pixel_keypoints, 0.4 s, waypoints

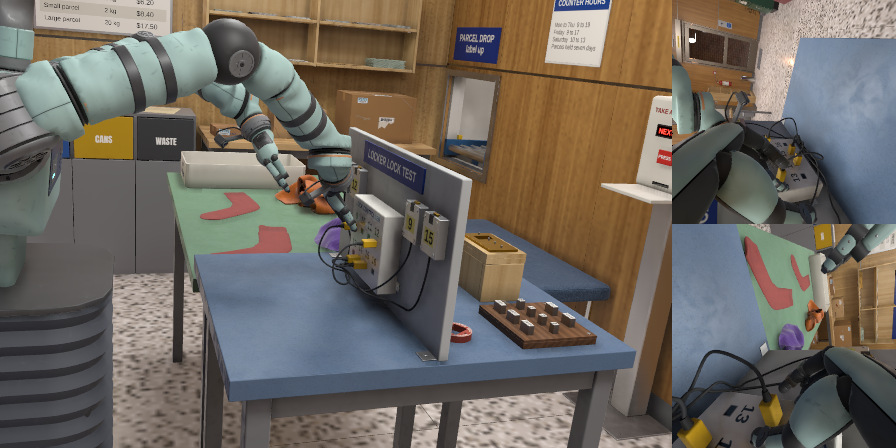R 25 -3 1300, 44 81 39, -32 -27 91, 27, tips 14 11 104, 13 66 106, 6 36 60. L -109 -82 1353, 44 81 38, -28 -27 92, 28, tips 13 -11 104, 13 -67 105, 5 -37 63. Base. Camera 1338, 8 -96 -27

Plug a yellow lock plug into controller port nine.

R482417498514498496505487500t500499500i500501500m500500502 L419365500444436502449445498t500500500i500500500m500500499 B500500500
